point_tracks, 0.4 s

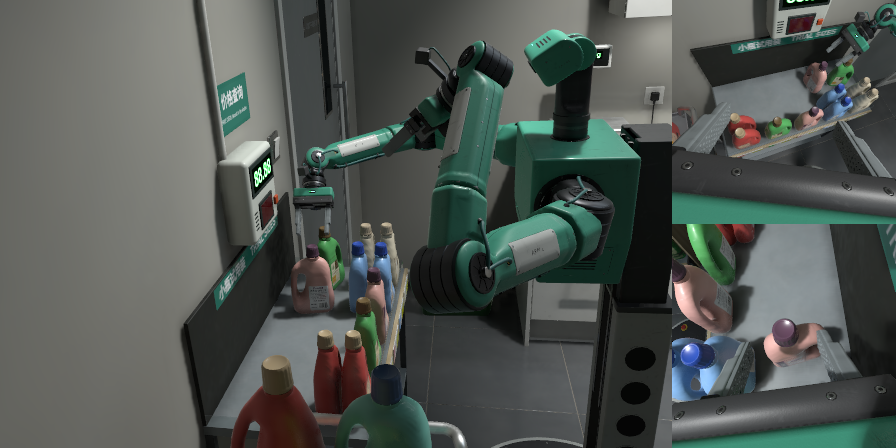R -65 18 1702, -2 94 -33, -99 3 13, 68. L 134 -156 1159, -54 48 69, 61 -34 72, 110. Base. Camera 1716, -7 -92 -38
0: (312.9, 189.5, 1.742)
1: (327.3, 229.1, 1.697)
2: (296.0, 229.8, 1.708)
10: (448.3, 100.9, 1.076)
11: (423.3, 132.4, 1.205)
12: (387.1, 148.9, 1.112)
base: (0.000, 0.000, 0.000)

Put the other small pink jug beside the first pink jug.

0: (312.6, 207.0, 1.729)
1: (325.2, 247.4, 1.684)
2: (297.2, 247.9, 1.694)
10: (447.9, 101.1, 1.076)
11: (422.9, 132.6, 1.205)
12: (386.7, 149.1, 1.112)
